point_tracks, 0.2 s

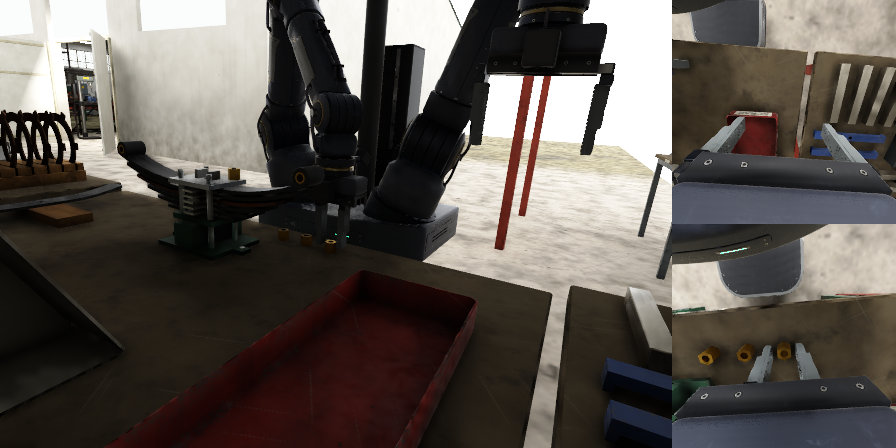R -9 28 744, -5 96 28, 85 19 -49, 32. L 230 -101 480, -5 96 28, 85 19 -49, 110. Base. Camera 258, 5 -96 -28
0: (333.5, 173.8, 0.711)
1: (318.5, 235.3, 0.757)
2: (342.5, 241.1, 0.732)
10: (547.6, 28.4, 0.446)
11: (591.1, 143.5, 0.448)
12: (472.2, 134.1, 0.512)
base: (0.000, 0.000, 0.000)

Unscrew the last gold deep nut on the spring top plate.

0: (333.8, 171.1, 0.709)
1: (318.8, 232.8, 0.756)
2: (342.8, 238.6, 0.730)
10: (547.6, 28.3, 0.446)
11: (591.1, 143.4, 0.448)
12: (472.2, 134.1, 0.512)
